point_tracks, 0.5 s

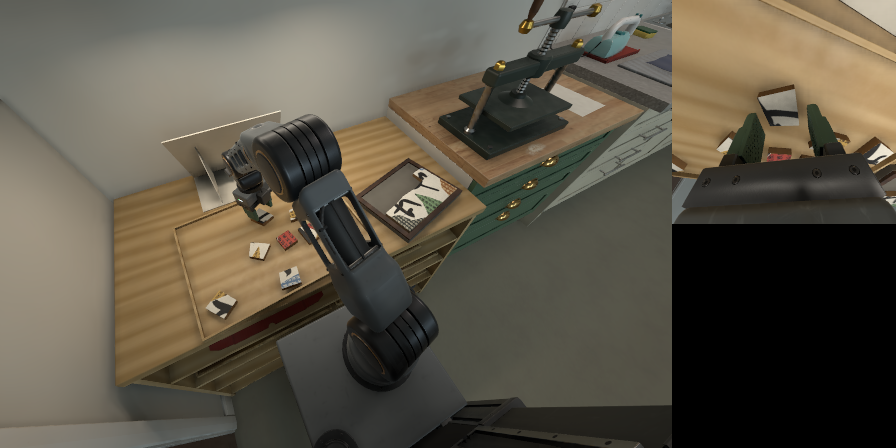R -235 -47 792, 0 59 81, 50 -70 51, 54. Base. Head -27 54. Camera 666, 0 -59 -81
0: (248.0, 179.4, 0.694)
1: (250.8, 215.9, 0.773)
2: (266.4, 199.8, 0.810)
base: (0.000, 0.000, 0.000)
head: (-0.476, 0.943)

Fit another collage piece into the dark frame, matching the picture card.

0: (247.1, 180.3, 0.696)
1: (249.9, 216.6, 0.774)
2: (265.4, 200.4, 0.812)
